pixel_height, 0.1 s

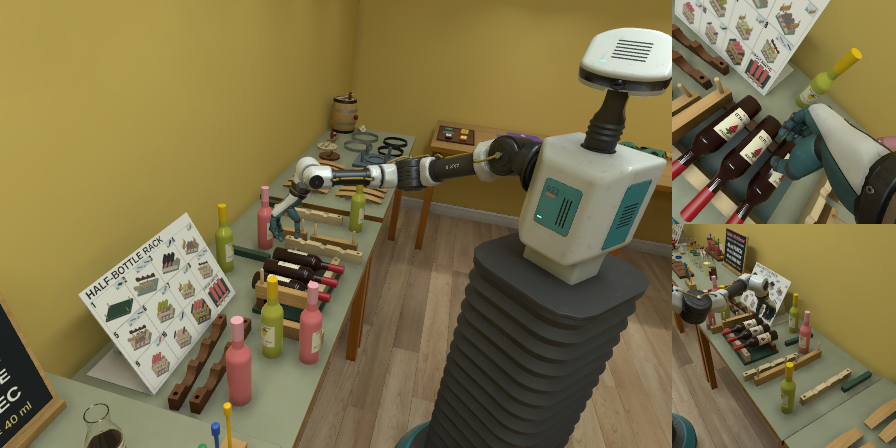R -100 723 1207, 24 95 -19, -97 25 1, 34, tips 15 22 124, 21 71 125, 4 72 126, -12 72 122, -27 74 109. Base. Camera 902, 4 48 87, 100 -7 0

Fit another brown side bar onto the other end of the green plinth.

R287235178500500500499t500500500i500500500m500500500r500500500l500500500 B522519435
